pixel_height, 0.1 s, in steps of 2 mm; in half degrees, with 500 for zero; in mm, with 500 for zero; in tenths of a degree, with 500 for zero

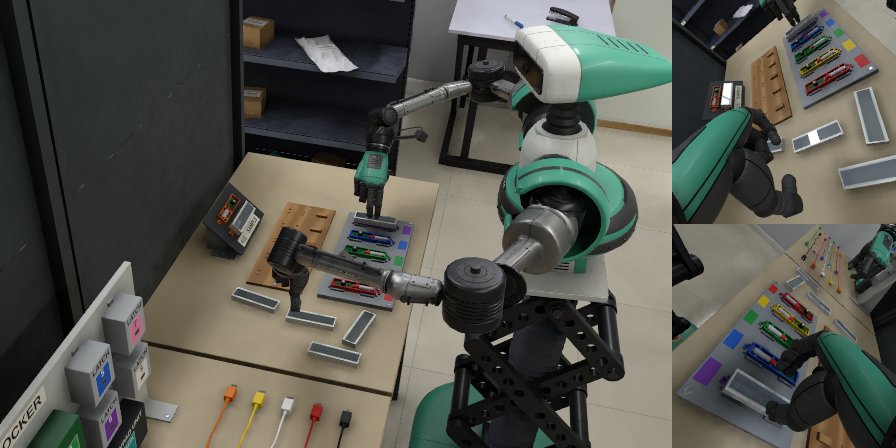R 155 1037 1552, 0 100 -5, -20 -5 -98, 39, tips 15 20 125, 23 73 125, 7 74 125, -10 40 66, -22 38 59. L -21 987 1145, 0 100 -1, -5 -1 -100, 25, tips 16 -19 106, 16 -74 108, 7 -44 74, -10 -40 66, -21 -39 59. Base. Camera 1946, 3 57 82, 100 -6 0

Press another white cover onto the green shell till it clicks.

R375207455501500500499t500500500i500499500m500500499r500500500l500500500 L297298479501500500501t500501500i500500500m500500500r500500500l500500500 B494525540
